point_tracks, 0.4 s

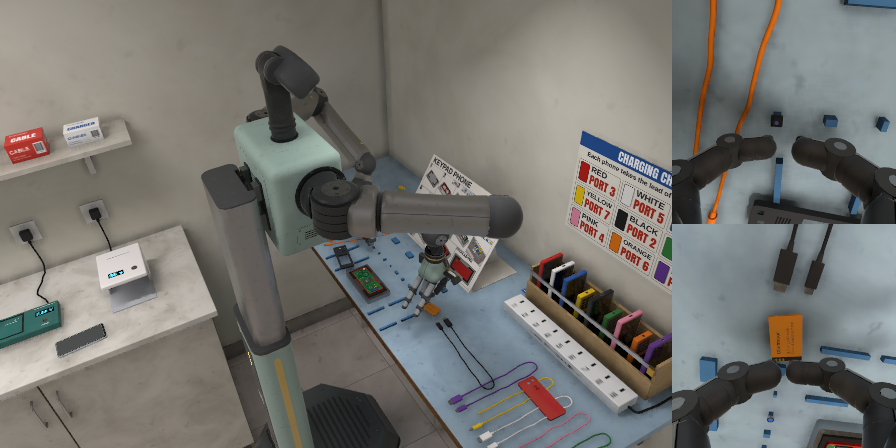R 294 213 1602, 9 80 59, -76 44 -48, 2, tips 0 -11 129, 23 103 129, 0 9 130, -23 103 129. L 109 61 1939, 10 80 59, 42 51 -75, 10, tips 0 15 129, 23 -103 129, 0 -13 131, -23 -101 131. Base. Camera 2066, -10 -80 -59
0: (434.0, 263.6, 1.532)
1: (435.9, 292.2, 1.607)
2: (430.8, 296.0, 1.597)
3: (0.000, -0.011, 0.129)
4: (0.023, 0.103, 0.129)
5: (0.000, 0.009, 0.130)
6: (-0.023, 0.103, 0.129)
10: (362.7, 213.0, 1.868)
11: (367.0, 241.9, 1.928)
12: (363.2, 237.6, 1.951)
13: (0.000, 0.015, 0.129)
14: (0.023, -0.103, 0.129)
15: (0.000, -0.013, 0.131)
16: (-0.023, -0.101, 0.131)
base: (0.000, 0.000, 0.000)

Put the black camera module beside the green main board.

0: (434.0, 263.6, 1.531)
1: (436.0, 292.2, 1.607)
2: (430.8, 296.1, 1.596)
10: (365.2, 212.8, 1.882)
11: (369.3, 241.6, 1.942)
12: (365.5, 237.2, 1.964)
13: (0.000, 0.014, 0.129)
15: (0.000, -0.013, 0.130)
16: (-0.023, -0.103, 0.129)
